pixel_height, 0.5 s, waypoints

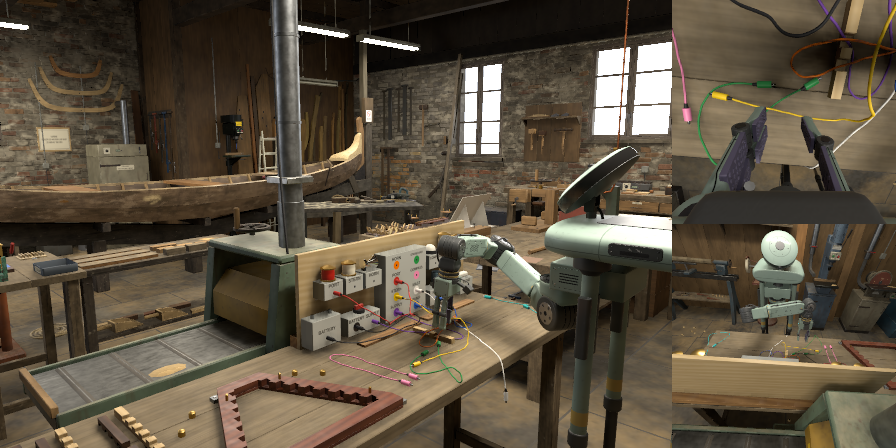R 340 579 1596, -7 100 7, 65 -1 76, 44. Base. Camera 698, 0 16 99, 100 2 0

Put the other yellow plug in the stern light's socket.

R425339071506434514500 B500500500
